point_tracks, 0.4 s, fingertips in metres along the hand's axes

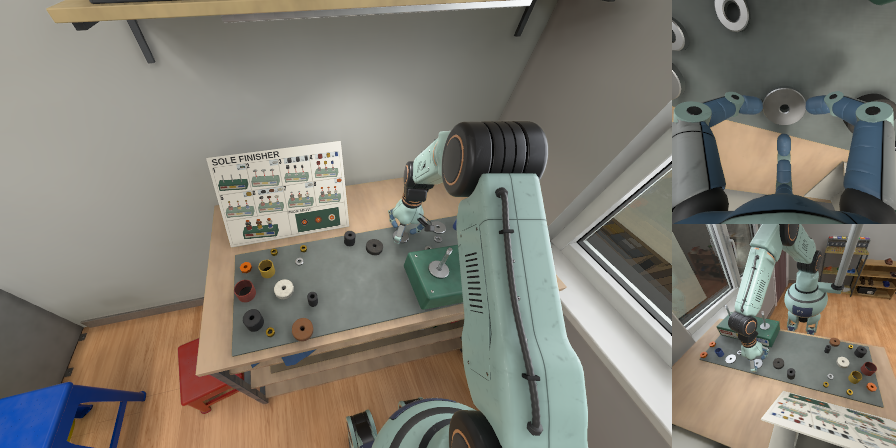R 227 31 895, 0 65 76, -100 3 -2, 53, tips 0 -34 136, 30 17 136, -30 17 136. Base. Camera 1534, 0 -65 -76
0: (408.2, 207.8, 0.804)
1: (411.2, 231.6, 0.896)
2: (390.3, 232.2, 0.894)
3 thumb: (0.000, -0.034, 0.136)
4 index: (0.030, 0.017, 0.136)
5 middle: (-0.030, 0.017, 0.136)
base: (0.000, 0.000, 0.000)

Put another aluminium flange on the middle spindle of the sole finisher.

0: (406.6, 213.5, 0.822)
1: (409.7, 236.3, 0.914)
2: (389.1, 236.9, 0.913)
4 index: (0.030, 0.018, 0.136)
